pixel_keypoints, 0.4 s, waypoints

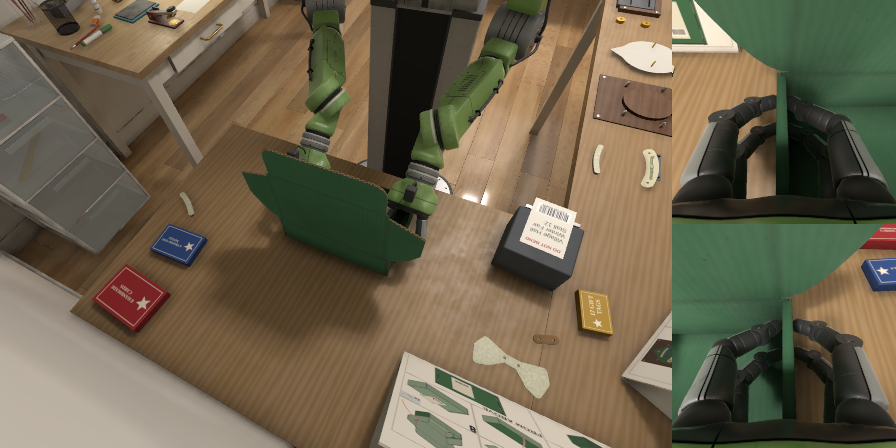R -92 -15 749, -30 94 14, -91 -33 27, 10, tips 18 -10 145, 18 16 145, -18 16 144, -18 -7 141. L 110 58 689, -33 93 15, -89 -37 29, 3, tips 18 6 145, 18 -13 144, -18 -12 145, -18 7 143. Base. Camera 1463, -6 -52 -85

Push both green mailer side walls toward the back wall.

R471400479466487475445476483t500483501i500514501m500514501r500482504 L576457498550540497559545500t500499499i500502499m500503499r500498499 B500500500
